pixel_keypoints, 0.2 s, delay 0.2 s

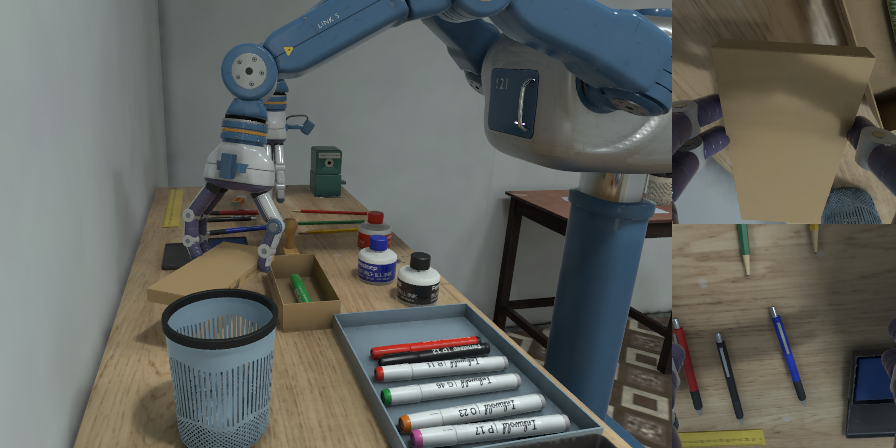R -130 -76 1015, -5 95 31, 22 31 -92, 126, tips 0 -75 146, 12 74 147, -12 74 147. L -140 41 685, -13 99 11, 95 15 -26, 74, tips 0 48 146, 12 -43 146, -12 -43 147. Camera 330, 4 -95 -30

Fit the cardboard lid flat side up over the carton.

R434350500430428500438455500i500500500m500500500 L406407524431541540373536502t500483499i500513499m500513499
